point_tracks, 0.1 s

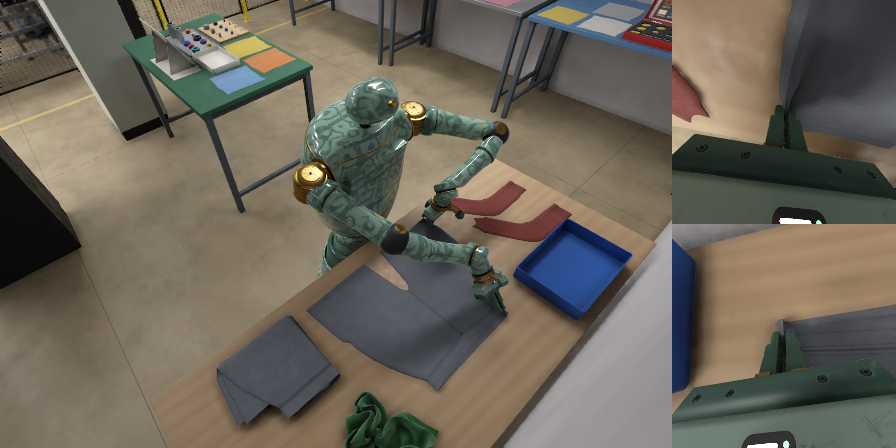R 545 279 1242, 48 85 23, -73 53 -43, 7. L 375 -4 1493, -7 54 84, -74 53 -40, 4. Base. Camera 1975, -6 -66 -75
0: (484.7, 277.5, 1.215)
1: (500.9, 304.3, 1.248)
2: (496.6, 309.4, 1.236)
10: (437.7, 204.6, 1.393)
11: (426.9, 223.7, 1.489)
12: (430.7, 220.5, 1.498)
base: (0.000, 0.000, 0.000)

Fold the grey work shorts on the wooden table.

0: (485.0, 276.5, 1.207)
1: (500.9, 304.0, 1.239)
2: (497.3, 308.1, 1.229)
10: (437.5, 201.0, 1.366)
11: (426.6, 220.5, 1.463)
12: (430.2, 217.5, 1.471)
